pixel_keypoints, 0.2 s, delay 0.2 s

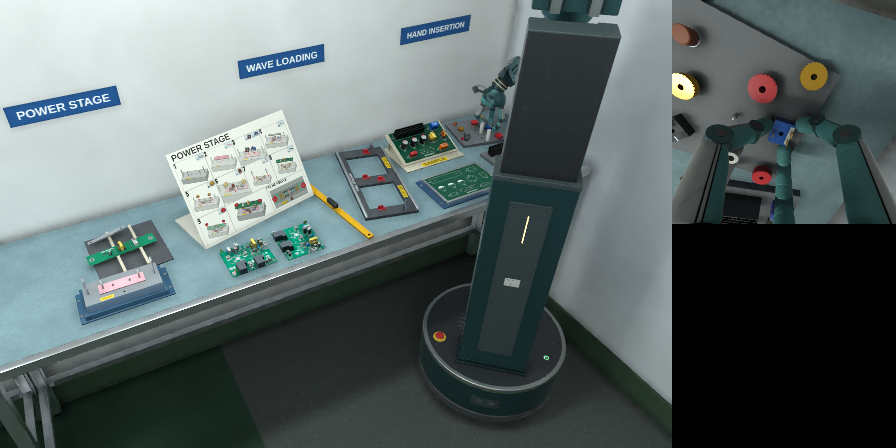R 603 -390 2272, 1 79 62, 98 -11 13, 32, tips 0 -24 153, 22 13 152, -22 12 153. Base. Camera 1145, -1 -78 -62

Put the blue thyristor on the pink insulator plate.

R656308499647351499655350499t500503498i496498498m504497498 B500500500
